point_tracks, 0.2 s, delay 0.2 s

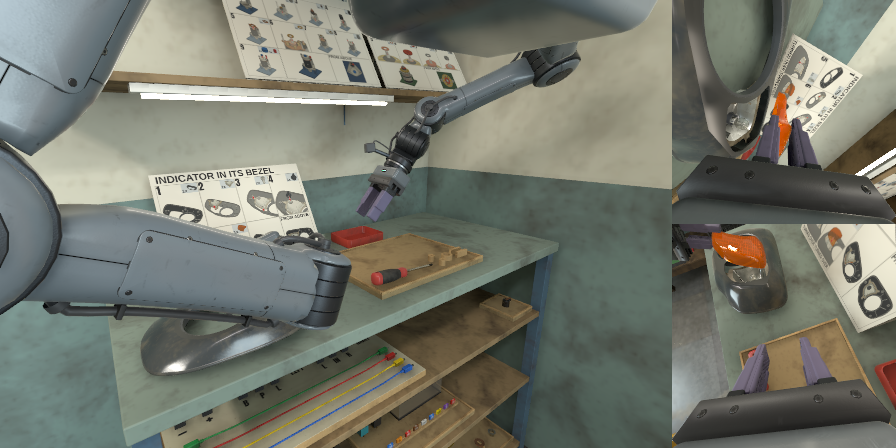R 79 -29 858, -54 84 -4, -42 -23 88, 44. L -141 71 643, -42 8 91, -42 -90 -11, 17. Base. Camera 1217, -2 -96 -26
0: (392.7, 171.1, 0.863)
1: (373.5, 214.2, 0.830)
2: (360.4, 208.9, 0.887)
10: (275.9, 263.2, 0.534)
11: (254.6, 252.7, 0.641)
12: (263.4, 270.3, 0.645)
base: (0.000, 0.000, 0.000)

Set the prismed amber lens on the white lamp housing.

0: (392.5, 171.1, 0.863)
1: (373.3, 214.2, 0.830)
2: (360.2, 208.9, 0.887)
10: (277.3, 268.9, 0.537)
11: (256.7, 258.9, 0.644)
12: (264.1, 273.7, 0.647)
